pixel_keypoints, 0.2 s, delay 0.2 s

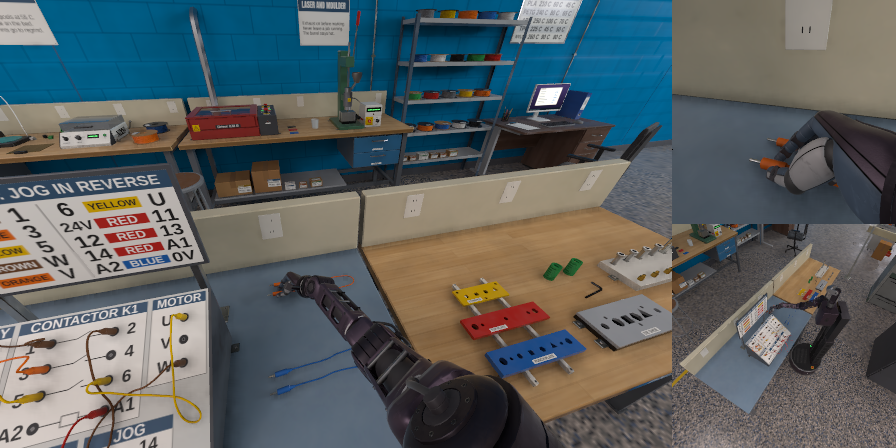R -185 222 817, -67 64 38, -18 -63 76, 1, tips 15 28 104, 14 47 106, 6 37 54, -8 34 49, -18 34 44. Base. Head -43 35. Camera 669, 0 -82 -58

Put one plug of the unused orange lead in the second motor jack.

R457564408438599439437594428t501520492i504479490m500500499r500501499l500501499 B500500500 E501500
